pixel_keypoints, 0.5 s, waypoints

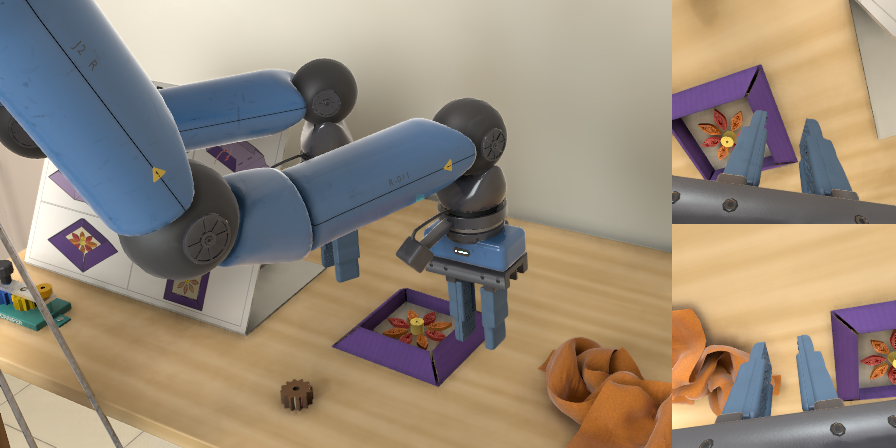R 155 113 1068, 12 89 44, -79 -18 58, 25. L 5 48 1224, 8 88 47, -41 -40 82, 31. Base. Camera 710, -7 -88 -47

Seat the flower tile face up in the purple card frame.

R636508500661663500624648500 L491425501490543501508570502 B500500500
